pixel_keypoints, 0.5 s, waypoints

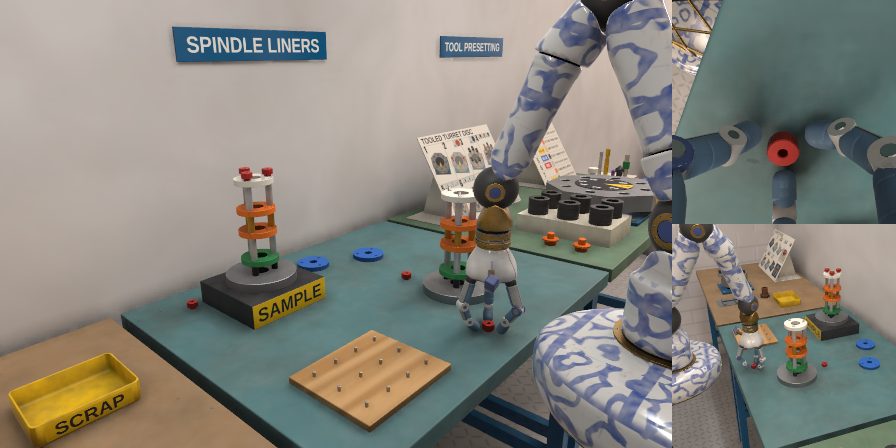R 280 179 917, 4 96 29, -69 -19 70, 36, tips 0 -26 146, 22 13 147, -22 13 146. Base. Camera 1289, -4 -96 -29

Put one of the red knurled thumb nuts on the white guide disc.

R653554500661650505640639496t500507500i494496500m505497501 B500500500
